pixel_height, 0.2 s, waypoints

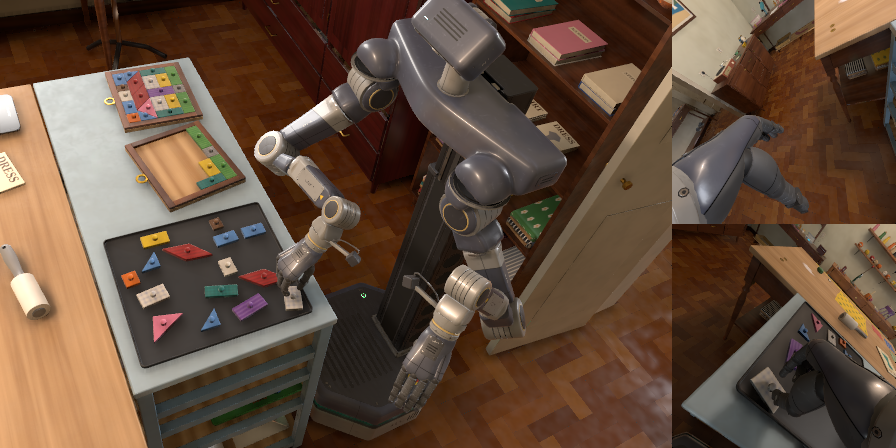R 72 1244 849, 0 100 0, -83 0 -56, 10, tips 15 29 124, 16 65 126, 6 43 74, -9 40 66, -21 39 59. L 308 1126 573, 0 100 0, 54 0 84, 96, tips 15 12 123, 21 -106 124, 4 -106 125, -13 -107 122, -28 -104 102. Base. Camera 1296, 11 75 65, 99 -14 0

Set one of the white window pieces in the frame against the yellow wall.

R292290041500500500501t500500500i500500500m500500499r500500499l500500500 L408377169 B500500500
